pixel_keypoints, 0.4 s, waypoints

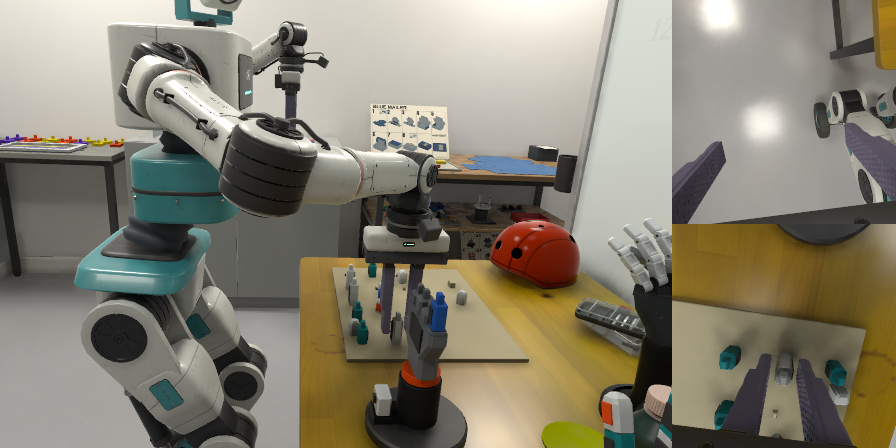R 102 168 801, -5 95 30, -100 -3 -9, 28. L -126 -250 1334, -5 96 29, 5 29 -95, 128. Base. Camera 432, 5 -96 -29

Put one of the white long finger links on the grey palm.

R566549500566648498554648501 L455298500 B500500500
